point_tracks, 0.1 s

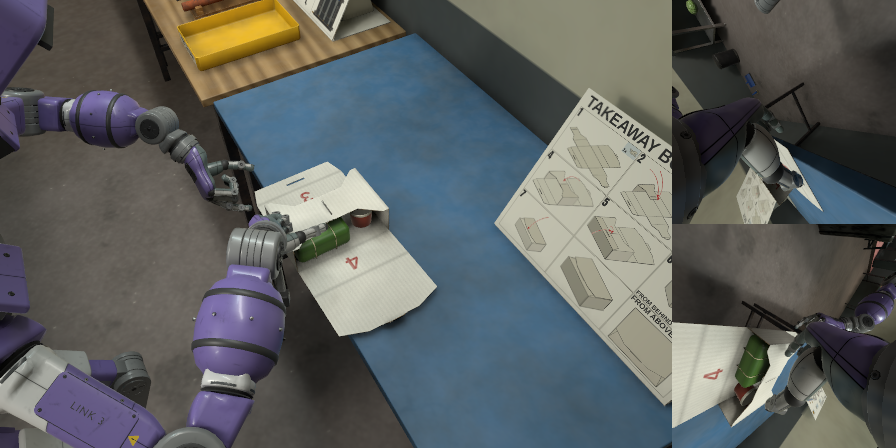R -60 8 1019, 65 -25 71, -74 0 68, 50, tips 15 2 124, 15 92 125, 7 43 74, -10 40 66. L -191 -78 1232, 93 10 34, 2 -97 23, 51, tips 15 -2 124, 15 -92 126, 6 -43 74, -10 -40 66. Base. Camera 867, -7 -66 -75
0: (249.6, 246.2, 0.933)
1: (315.2, 227.7, 0.995)
2: (287.5, 227.5, 1.043)
3: (0.015, 0.002, 0.124)
4: (0.015, 0.092, 0.125)
5: (0.007, 0.043, 0.074)
6: (-0.010, 0.040, 0.066)
10: (188.9, 179.6, 1.190)
11: (246.9, 171.0, 1.240)
12: (245.1, 202.5, 1.224)
13: (0.015, -0.002, 0.124)
14: (0.015, -0.092, 0.126)
15: (0.006, -0.043, 0.074)
16: (-0.010, -0.040, 0.066)
base: (0.000, 0.000, 0.000)

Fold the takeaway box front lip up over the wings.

0: (250.0, 247.7, 0.935)
1: (315.5, 229.1, 0.997)
2: (287.8, 228.9, 1.044)
4: (0.015, 0.091, 0.125)
10: (191.3, 179.0, 1.191)
11: (249.2, 170.3, 1.241)
12: (247.4, 202.1, 1.224)
13: (0.015, -0.001, 0.125)
16: (-0.010, -0.040, 0.065)
